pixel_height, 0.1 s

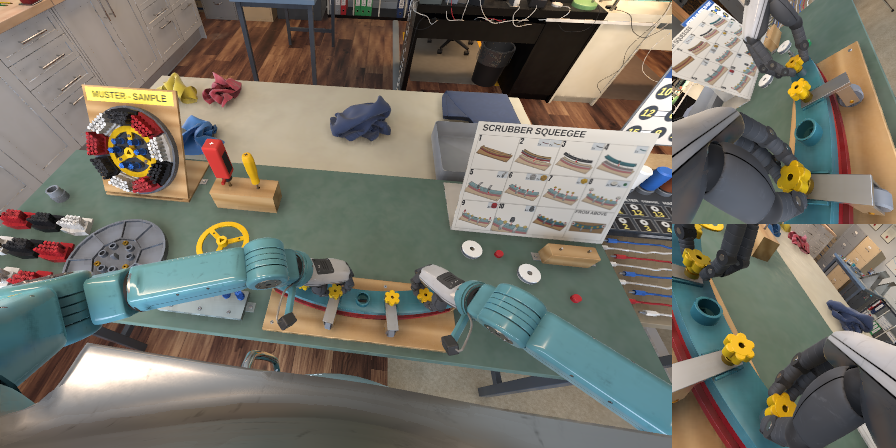R 194 592 220, -2 100 3, -39 -4 92, 19, tips 15 31 123, 23 62 125, 6 68 125. L -6 593 237, 2 100 2, -91 3 -40, 18, tips 15 -32 123, 24 -68 126, 6 -63 124. Base. Camera 682, 0 82 58, 100 0 0

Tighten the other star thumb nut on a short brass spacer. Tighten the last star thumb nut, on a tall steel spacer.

R423296089500551499486t503521493i498490497m500485494 L333290088498549500485t503480493i498515496m500508497 B500500500
